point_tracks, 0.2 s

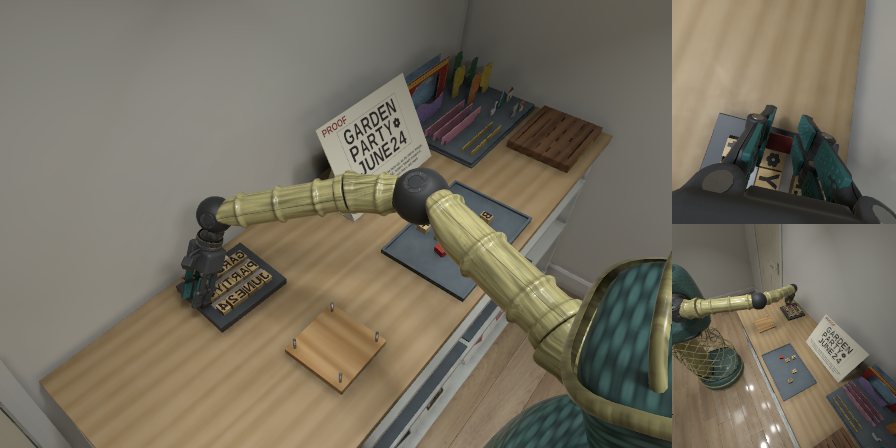R -348 176 1349, -30 86 42, -72 -49 49, 31. Base. Camera 1149, 1 -71 -71
0: (205.1, 253.6, 1.298)
1: (201.9, 299.3, 1.336)
2: (189.6, 287.9, 1.361)
base: (0.000, 0.000, 0.000)

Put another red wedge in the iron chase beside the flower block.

0: (206.8, 253.8, 1.303)
1: (202.5, 298.5, 1.343)
2: (192.2, 288.9, 1.364)
